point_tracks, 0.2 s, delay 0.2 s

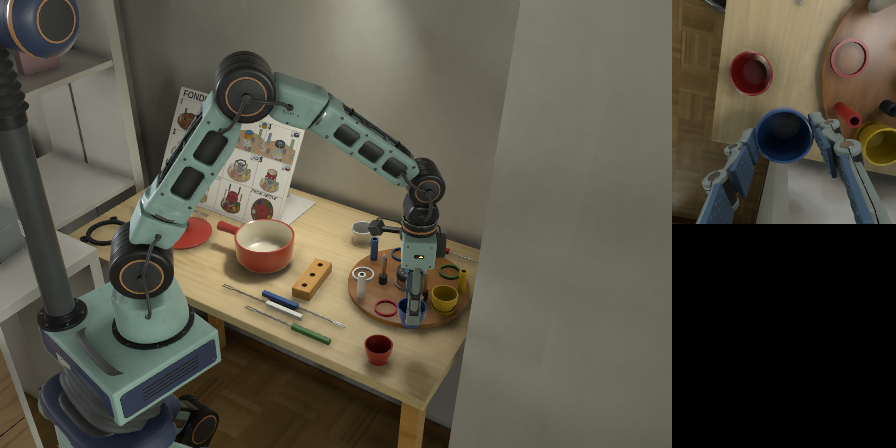R 151 159 1333, -1 83 55, 6 -55 83, 55. Base. Camera 997, 1 -83 -56
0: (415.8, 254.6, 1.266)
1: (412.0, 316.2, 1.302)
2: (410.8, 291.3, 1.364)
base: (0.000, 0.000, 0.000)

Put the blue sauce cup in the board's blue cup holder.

0: (409.8, 210.1, 1.320)
1: (405.9, 269.0, 1.359)
2: (404.8, 249.9, 1.414)
